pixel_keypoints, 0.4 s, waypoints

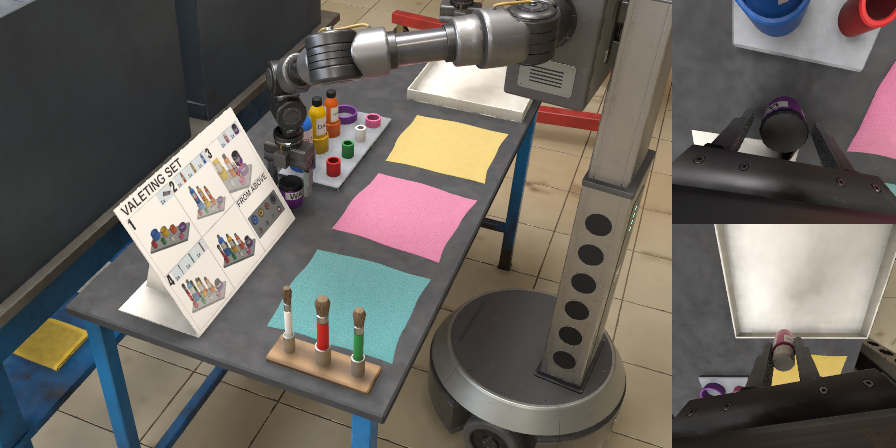R 339 -498 2209, 0 80 60, 98 11 -14, 28. L -107 -90 1878, 0 79 61, 89 27 -36, 81. Base. Camera 1110, 0 -80 -60

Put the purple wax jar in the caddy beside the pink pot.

R623171500612232500626234500 L452378500472449501437435499 B500500500
